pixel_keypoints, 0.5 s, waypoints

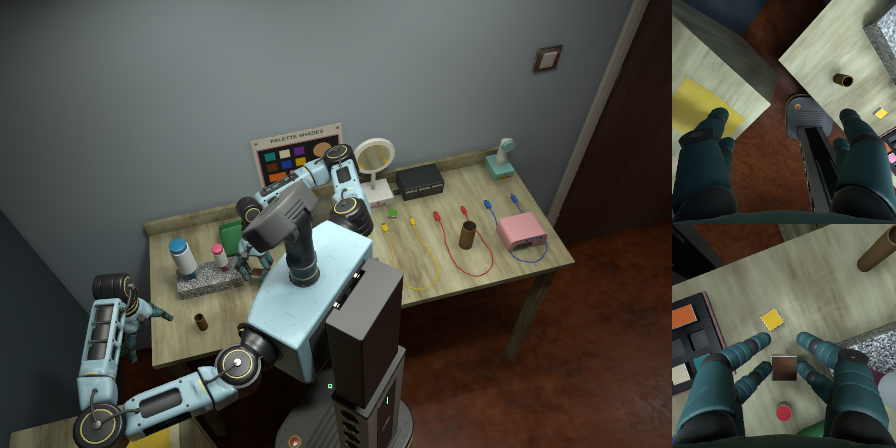R -251 156 1638, 1 88 47, -99 -6 12, 26, tips 19 -21 131, 19 21 131, -19 21 131, -19 -21 131. L -484 281 1344, 6 63 77, 52 -68 51, 112, tips 19 66 131, 19 -66 131, -19 -66 131, -19 66 131. Base. Camera 1440, -5 -63 -78

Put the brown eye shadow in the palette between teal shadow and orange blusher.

R416523500425574500414572500t500501500i500500500m500496499r500505499 L294627500329633500293693500 B486492500
